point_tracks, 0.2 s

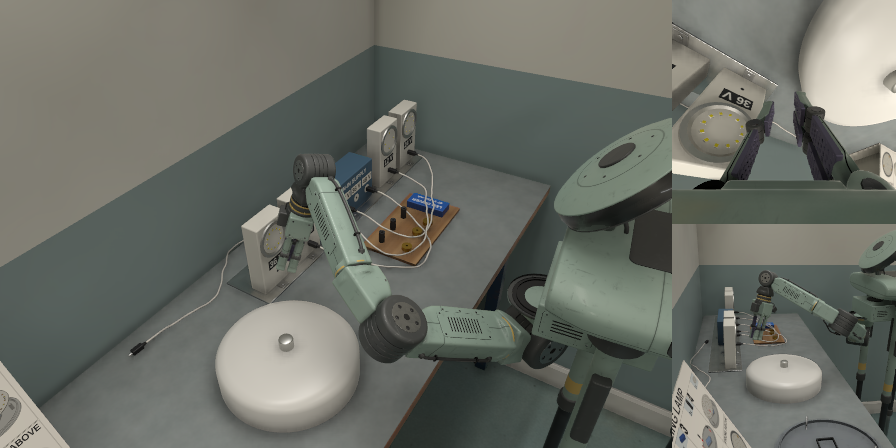R -110 80 1261, -27 77 58, 1 60 -80, 25. Base. Camera 976, -4 -80 -60
0: (299.0, 217.4, 1.192)
1: (287.5, 251.8, 1.279)
2: (286.3, 264.6, 1.243)
base: (0.000, 0.000, 0.000)

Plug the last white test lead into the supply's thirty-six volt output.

0: (299.4, 217.1, 1.192)
1: (287.7, 251.5, 1.279)
2: (286.6, 264.3, 1.243)
base: (0.014, 0.040, 0.000)
